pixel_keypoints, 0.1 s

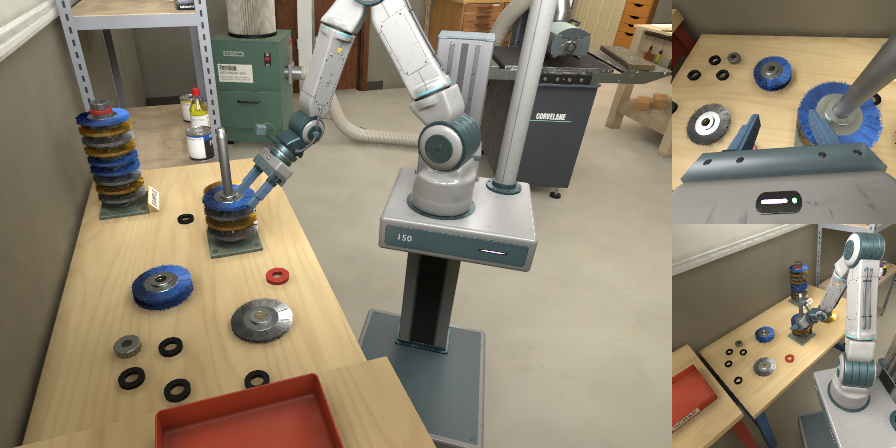R -220 -70 1159, -66 75 4, -48 -46 74, 70. Base. Camera 730, 1 -85 -52

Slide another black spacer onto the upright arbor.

R430418464406489460392465461 B500500500
